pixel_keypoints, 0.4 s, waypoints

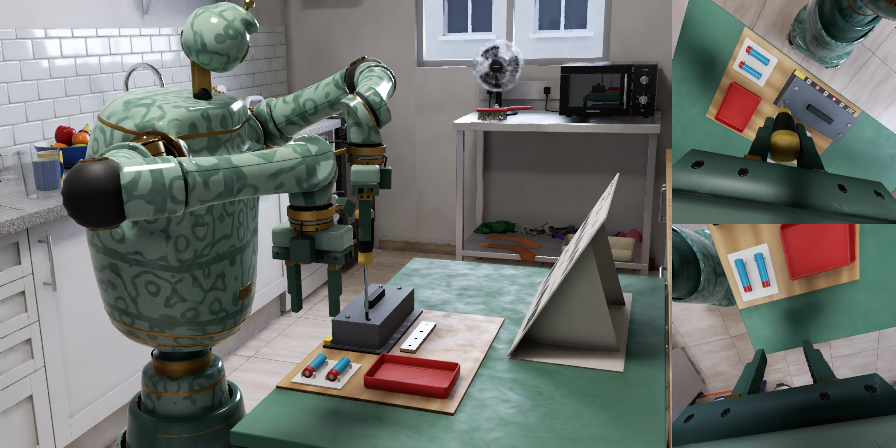R -30 120 1156, 4 97 24, 92 6 -38, 50. L 51 13 1367, 0 98 21, 4 -21 98, 29. Base. Camera 568, -3 -97 -24

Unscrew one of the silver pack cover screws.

L528408500536507492520512509 B500500500
